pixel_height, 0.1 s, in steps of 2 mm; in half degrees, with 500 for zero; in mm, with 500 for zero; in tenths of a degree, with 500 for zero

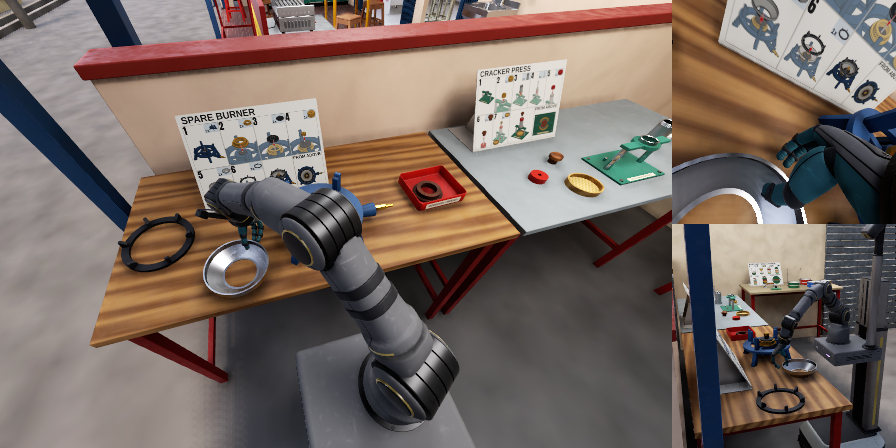R -243 602 433, -9 93 -35, 24 36 90, 32, tips 13 17 104, 18 62 105, 3 61 105. Base. Camera 1456, 0 77 64, 100 0 0

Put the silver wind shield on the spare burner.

R250241428500500500493t500503500i500497500m500495500 B500500500
